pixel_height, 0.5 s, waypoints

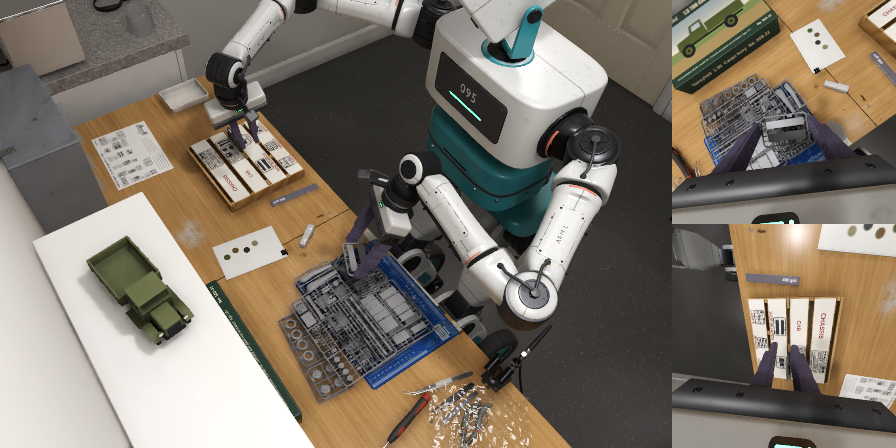R -189 1004 1033, 7 97 23, -89 17 -42, 24. L 68 1019 709, -41 90 -13, -14 8 99, 88. Base. Camera 1127, 2 79 61, 100 -2 0

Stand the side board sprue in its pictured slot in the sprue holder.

R276164173481540449500 L340235153481556532493 B499500500
